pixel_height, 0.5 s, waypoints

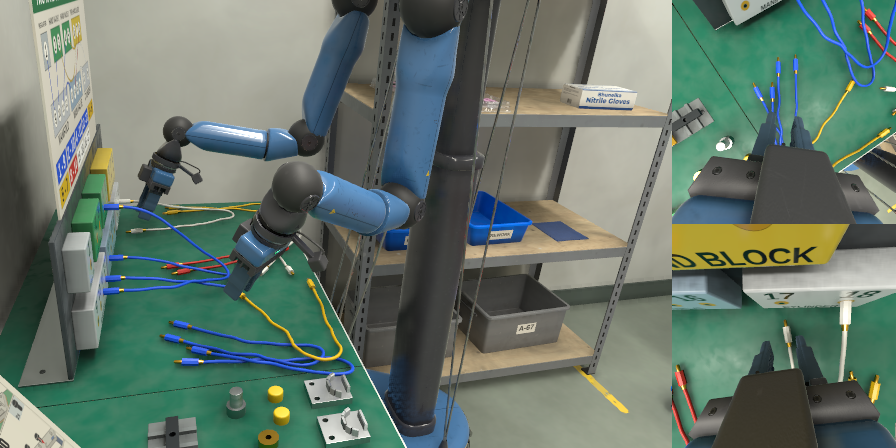R -448 552 1296, -38 91 -18, -44 0 90, 34. L -129 468 808, -41 89 20, 43 0 90, 24. Base. Camera 613, 3 39 92, 100 -7 0

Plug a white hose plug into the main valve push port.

R139225019500500500490 L238285145 B500500500
